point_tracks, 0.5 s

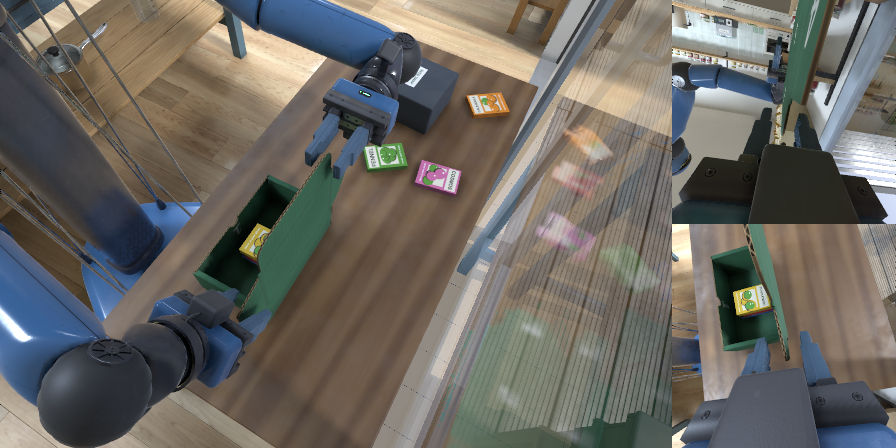R -116 110 535, 29 -8 95, 85 48 -22, 40. L -13 -84 560, -48 76 -43, 88 44 -20, 31. Base. Camera 668, 3 -48 -88
0: (182.8, 343.6, 0.420)
1: (224.0, 298.1, 0.542)
2: (262.5, 323.1, 0.528)
10: (366.2, 100.5, 0.612)
11: (342.7, 166.8, 0.554)
12: (308.5, 151.0, 0.565)
base: (0.000, 0.000, 0.000)

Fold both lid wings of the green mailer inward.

0: (190.3, 340.6, 0.422)
1: (239.5, 303.0, 0.539)
2: (252.9, 310.6, 0.535)
10: (366.5, 100.3, 0.612)
11: (332.5, 161.6, 0.558)
12: (319.2, 155.5, 0.562)
